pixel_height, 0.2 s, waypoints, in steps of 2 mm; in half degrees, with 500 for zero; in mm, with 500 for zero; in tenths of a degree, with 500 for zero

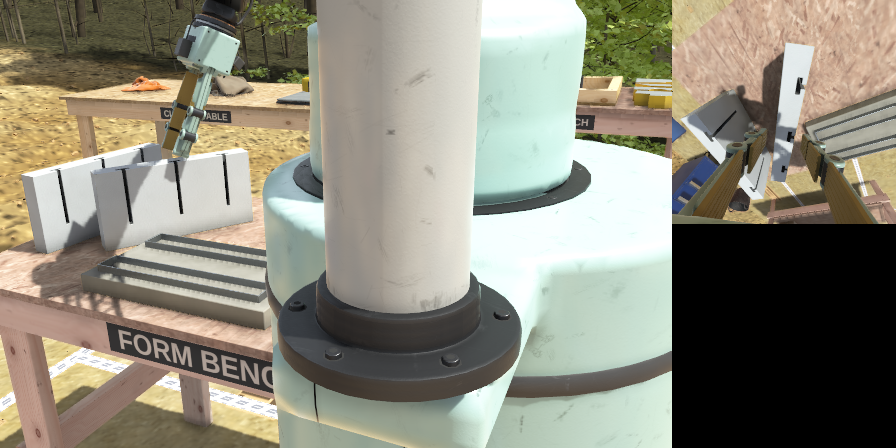R -343 280 1333, -36 91 -21, 51 0 -86, 67. Base. Camera 1185, -1 33 94, 100 3 0

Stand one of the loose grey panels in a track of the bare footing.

R177161431500500500501
